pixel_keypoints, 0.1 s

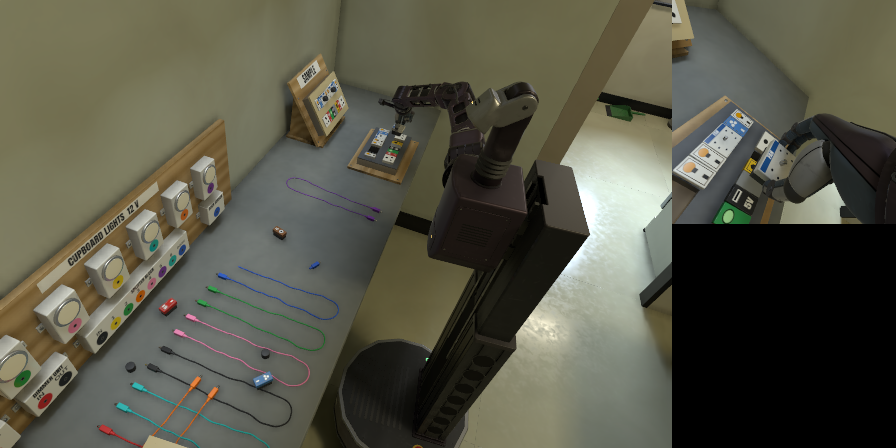R 253 -391 1705, -9 72 69, 42 -60 68, 40, tips 12 13 105, 20 66 105, 5 66 105, -9 36 47, -18 35 43. Base. Camera 1026, 10 -71 -70

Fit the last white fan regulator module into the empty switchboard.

R567318504560363506564355500t501513498i499493499m500495499r500500500l500499500 B500500500
